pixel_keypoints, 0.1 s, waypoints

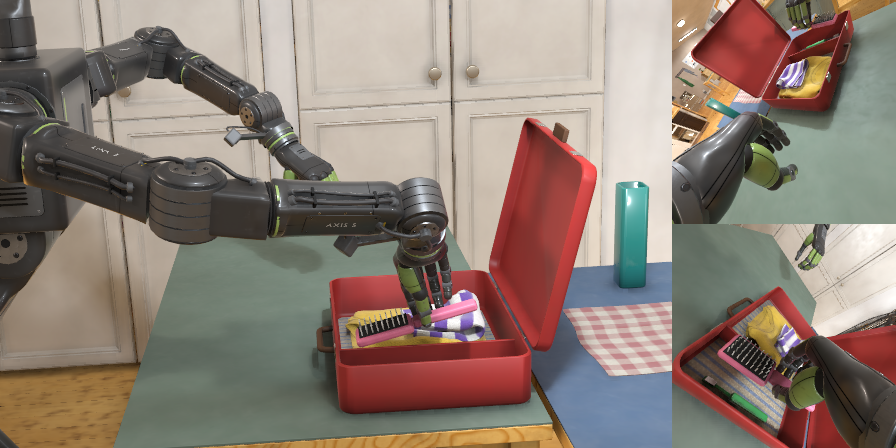R 124 127 1515, 24 91 35, -14 -32 94, 16, tips 15 30 124, 22 62 125, 4 61 125, -13 60 121, -28 58 109. L -47 -13 1963, 13 95 27, -77 -8 64, 30, tips 15 -24 124, 21 -69 125, 4 -70 125, -12 -70 122, -28 -72 109. Base. Camera 672, -5 -96 -28

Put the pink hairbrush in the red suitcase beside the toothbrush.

R568544504588661507584651499t501526491i499484494m500494498r501496499 L466394500463486501485489499t500501500i500499500m500500500r500500500l501500500 B500500500
